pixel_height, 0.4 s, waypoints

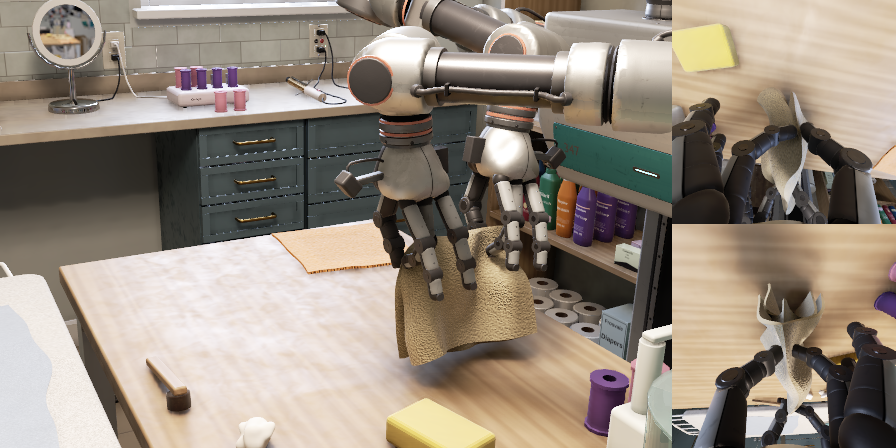R 194 361 1008, -14 98 -12, 50 -3 -86, 6, tips 0 -9 144, 23 77 145, 0 14 146, -23 77 145. L 93 359 925, 8 100 1, -51 3 86, 2, tips 0 27 144, 23 -78 145, 0 7 139, -23 -78 145. Base. Camera 506, 0 32 95, 100 -1 0

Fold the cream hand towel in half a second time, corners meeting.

R497238152500501499494t500527484i500500500m500460474r500500500 L420262150500501499498t500473489i500500500m500524482r500500500 B500500500
